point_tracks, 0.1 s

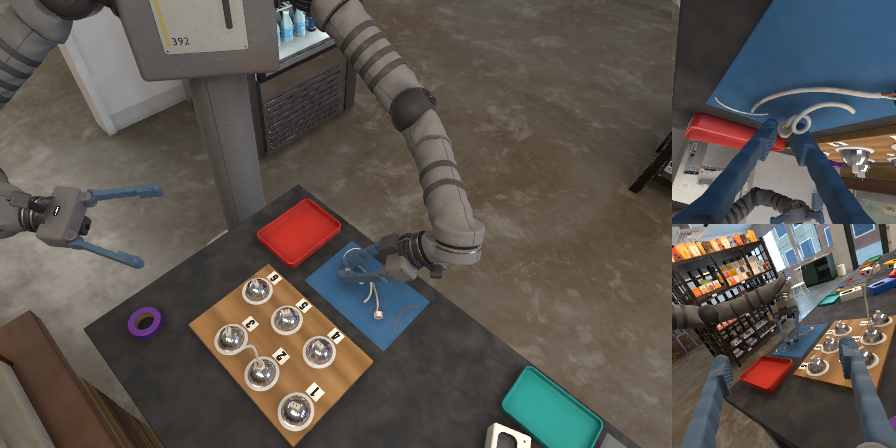R -335 1 721, 99 10 6, -6 91 -41, 124. L 25 95 854, -73 28 62, -24 75 -61, 16. Camera 756, 4 -62 -78
0: (74.6, 217.0, 0.714)
1: (154.9, 188.1, 0.751)
2: (133.9, 262.4, 0.691)
10: (394.1, 255.4, 0.779)
11: (344.9, 275.6, 0.843)
12: (348.7, 261.6, 0.864)

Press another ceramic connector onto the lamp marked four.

10: (394.4, 243.8, 0.750)
11: (344.3, 262.3, 0.819)
12: (346.6, 254.4, 0.831)
